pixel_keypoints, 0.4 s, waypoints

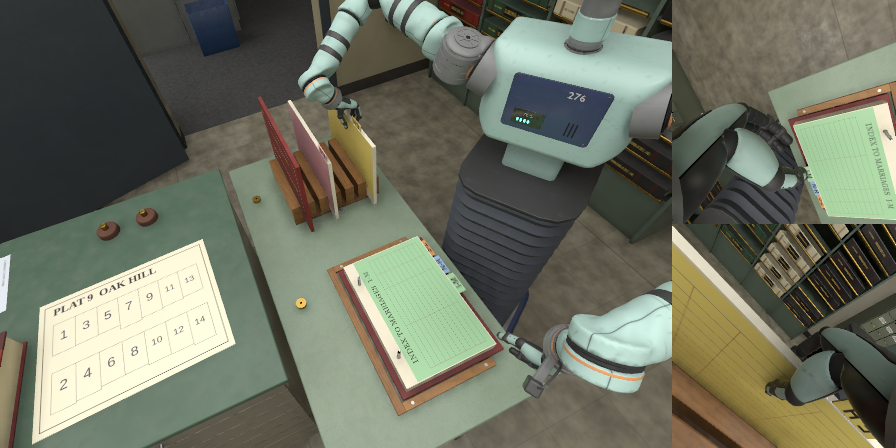R 42 -319 1140, 10 62 78, 91 -37 18, 5, tips 13 29 105, 19 47 106, 3 47 105. L 297 204 606, -43 -7 90, -70 -61 -38, 30, tips 12 -18 104, 17 -60 105, 3 -60 105. Base. Camera 1736, -9 -62 -78

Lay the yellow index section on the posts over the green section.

R508278460510333464514331463t505534482i497476487m501490495 L747725499t500500500i500500500m500500500 B500500500
